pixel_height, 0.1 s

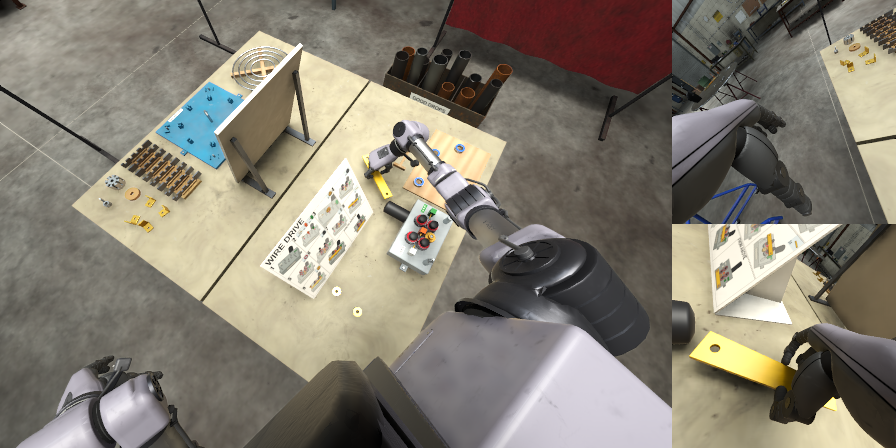R 164 808 480, 0 100 0, -98 0 -22, 18, tips 15 24 109, 23 68 110, 5 44 63, -12 42 56, -28 39 51. L -441 554 -147, 0 100 0, 99 0 -17, 96, tips 15 12 123, 26 -105 124, 5 -106 125, -16 -106 122, -40 -102 103. Base. Camera 842, 0 95 32, 100 0 0

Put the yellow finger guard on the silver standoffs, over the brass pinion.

R377168073500503500485t501506498i500495498m500500500r500499501l500500500 L130369287500500500500
